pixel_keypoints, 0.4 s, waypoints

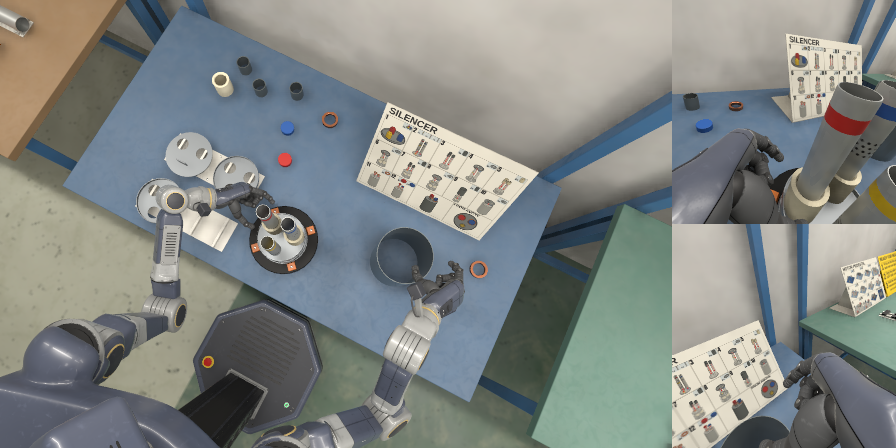R 219 98 923, -9 -49 87, 99 -13 3, 45, tips 15 6 125, 15 87 126, 6 43 74, -10 40 66, -21 39 59. L -209 -31 1150, 57 55 61, -61 78 -15, 50, tips 15 -2 124, 15 -91 125, 6 -43 74, -10 -40 66, -22 -39 59. Base. Camera 1260, 1 -18 -98

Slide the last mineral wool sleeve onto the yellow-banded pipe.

R615616500581567500612561500t500500500i500500500m500500499r500500500l499500500 L371416470399471472415435474t500500500i500500500m500500500r500500500l500500500 B500500500
